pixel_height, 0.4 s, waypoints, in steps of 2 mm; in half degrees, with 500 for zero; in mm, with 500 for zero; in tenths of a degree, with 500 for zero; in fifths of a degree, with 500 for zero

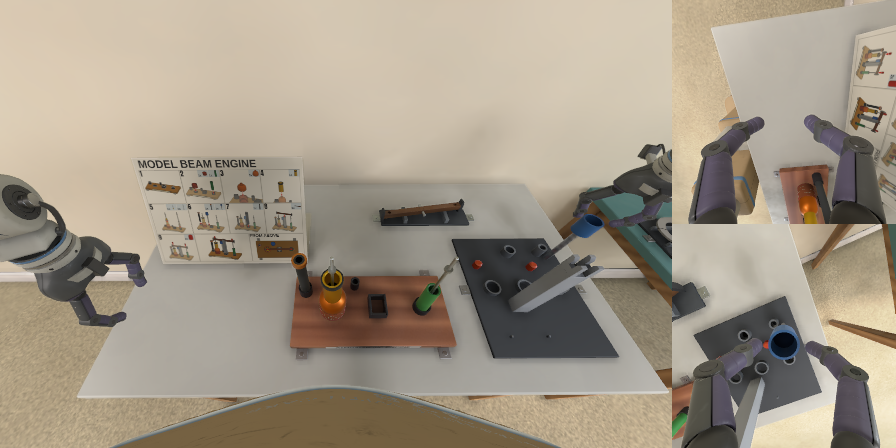R 577 420 350, 7 99 15, 91 0 -41, 51, tips 0 -34 146, 0 33 147. L -373 433 173, 0 100 0, 8 0 100, 47, tips 0 32 146, 0 -31 147. Base. Head 0 52. Camera 1385, 0 79 62, 100 0 0

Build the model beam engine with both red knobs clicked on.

R590222473500500500501t500499500i500500500 L128297476500500500500t500500500i500499500 B500500500 E499500
